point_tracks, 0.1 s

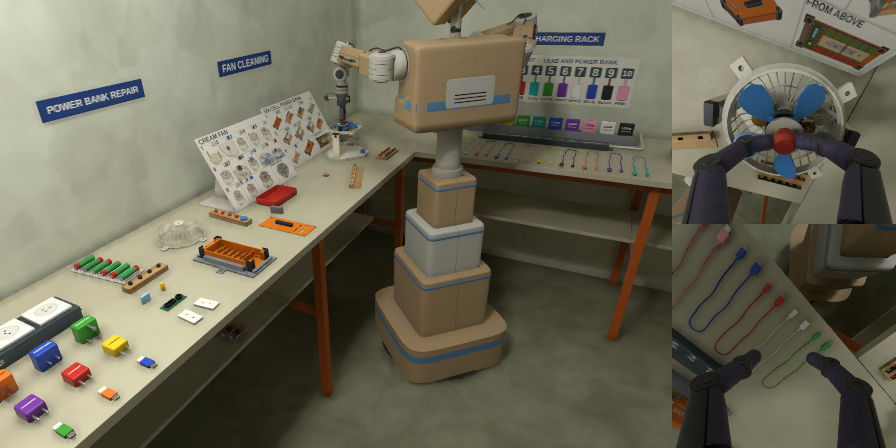R 631 -526 2158, 4 89 45, -96 16 -22, 52, tips 0 -35 146, 0 34 147. L 34 -479 2222, 4 89 46, 12 -46 88, 18, tips 0 18 130, 0 -17 130. Base. Camera 1587, -4 -89 -46
0: (472.9, 83.6, 2.104)
1: (477.4, 109.2, 2.166)
2: (463.5, 110.9, 2.150)
3: (0.000, -0.035, 0.146)
4: (0.000, 0.034, 0.147)
10: (341.3, 97.8, 2.167)
11: (342.5, 122.1, 2.239)
12: (341.6, 124.2, 2.205)
13: (0.000, 0.018, 0.130)
14: (0.000, -0.017, 0.130)
base: (0.000, 0.000, 0.000)

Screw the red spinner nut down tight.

0: (472.9, 83.6, 2.104)
1: (477.4, 109.2, 2.167)
2: (463.5, 110.9, 2.151)
3: (0.000, -0.034, 0.146)
10: (341.2, 97.5, 2.167)
11: (342.0, 122.1, 2.233)
12: (342.2, 123.5, 2.212)
13: (0.000, 0.001, 0.118)
14: (0.000, 0.012, 0.110)
